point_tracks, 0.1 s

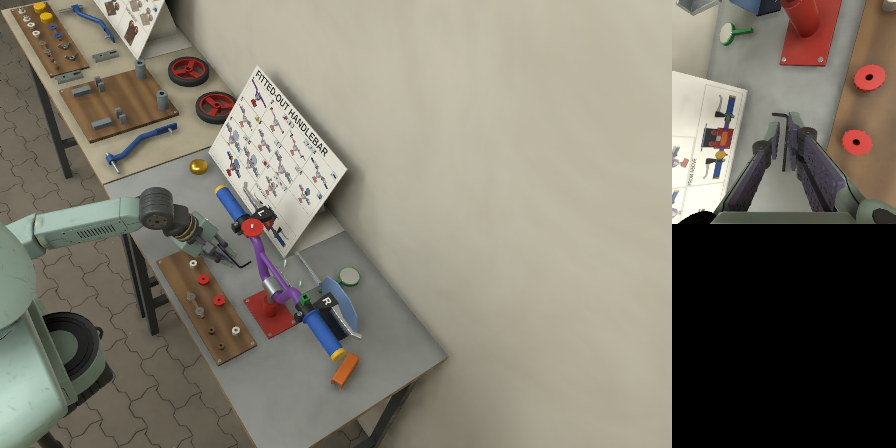R -263 77 1443, 46 44 77, -62 78 -7, 11. Base. Camera 1263, 14 -61 -78
0: (194.3, 233.3, 1.351)
1: (230.3, 249.6, 1.444)
2: (222.1, 259.7, 1.442)
base: (0.000, 0.000, 0.000)

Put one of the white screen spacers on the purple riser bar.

0: (191.1, 228.7, 1.341)
1: (224.5, 245.9, 1.441)
2: (209.4, 260.6, 1.434)
